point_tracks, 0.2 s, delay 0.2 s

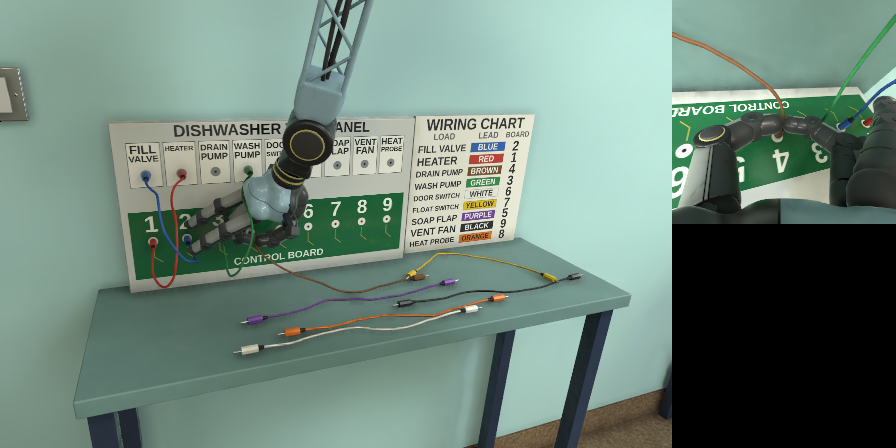R -165 37 916, -45 66 60, -85 -9 -53, 0, tips 0 -13 157, 30 117 163, 0 8 158, -30 117 163. Camera 450, 3 -94 -34
0: (273.7, 199.4, 0.844)
1: (256.1, 242.2, 0.921)
2: (246.5, 241.5, 0.911)
3: (0.000, -0.013, 0.157)
4: (0.030, 0.117, 0.163)
5: (0.000, 0.008, 0.158)
6: (-0.030, 0.117, 0.163)

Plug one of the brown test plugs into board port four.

0: (273.0, 195.7, 0.854)
1: (255.6, 238.2, 0.932)
2: (246.2, 237.4, 0.921)
3: (0.000, 0.003, 0.147)
4: (0.030, 0.104, 0.172)
5: (0.000, -0.015, 0.143)
6: (-0.030, 0.104, 0.172)
